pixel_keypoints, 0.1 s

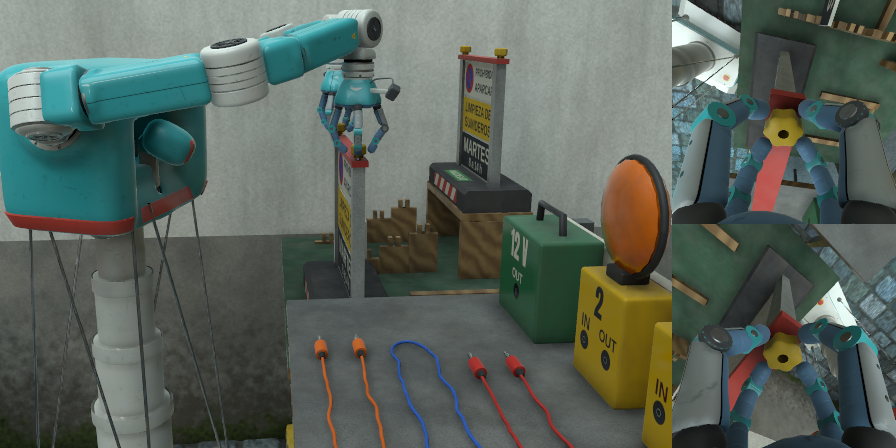R 41 -144 1371, 0 97 25, -100 0 2, 36, tips 0 -25 123, 25 0 123, 0 25 123, -25 0 123. L 8 -226 1688, 0 97 25, 47 -22 86, 37, tips 0 25 123, 25 0 123, 0 -25 123, -25 0 123. Base. Camera 1300, 0 -97 -25

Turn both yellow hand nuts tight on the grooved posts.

R521287500531383509510386491t500504501i496500501m500496501r505500500 L503273500502351499503355501t500494500i495500500m500505500r505500500 B500500500
